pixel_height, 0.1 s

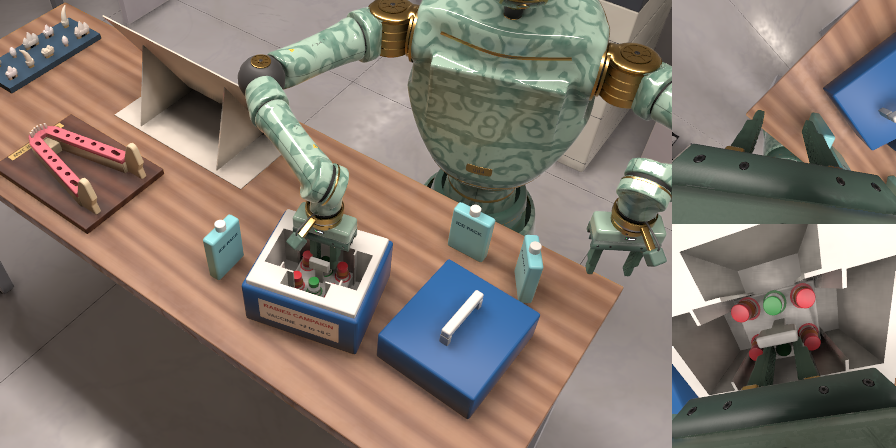R -18 1127 894, 0 100 -1, -92 1 38, 25. L 482 1031 801, 0 100 1, -100 0 7, 54. Base. Camera 1215, 0 75 66, 100 0 0

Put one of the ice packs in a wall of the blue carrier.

R324255097 L608266184 B500500500
